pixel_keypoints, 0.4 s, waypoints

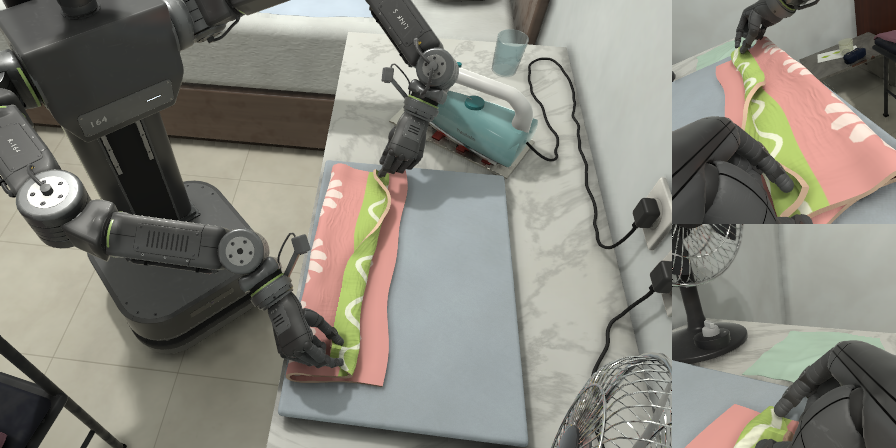R 2 188 790, 74 49 46, -2 69 -72, 11, tips 13 23 104, 13 57 105, 5 36 60, -8 35 52, -18 34 48. L 90 -111 1020, -37 52 77, 16 -78 61, 11, tips 13 -23 104, 13 -57 105, 5 -37 59, -8 -34 53, -18 -34 47. Camera 1555, 0 -61 -79

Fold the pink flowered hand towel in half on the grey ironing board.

R438635495501668500500702492t499494500i500505500m500500501r500500502l500500501 L576348496547400498545420494t499506501i500496500m500500502r500500502l500500501
